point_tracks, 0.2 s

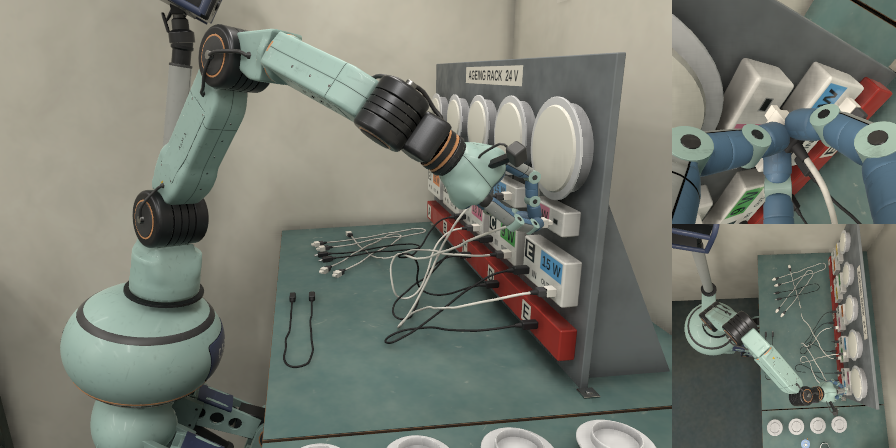R 275 -8 720, 81 53 25, -57 80 17, 4, tips 0 -5 141, 12 3 144, -12 2 145. Base. Camera 1252, -4 -96 -29
0: (466.6, 169.7, 0.690)
1: (536.1, 210.2, 0.718)
2: (525.4, 223.8, 0.722)
3: (0.000, -0.005, 0.141)
4: (0.012, 0.003, 0.144)
5: (-0.012, 0.002, 0.145)
base: (0.000, 0.000, 0.000)

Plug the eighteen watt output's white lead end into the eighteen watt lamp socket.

0: (471.1, 168.4, 0.690)
1: (538.9, 210.4, 0.719)
2: (529.8, 221.8, 0.722)
3: (0.000, -0.002, 0.139)
4: (-0.008, -0.003, 0.133)
5: (0.008, -0.003, 0.133)
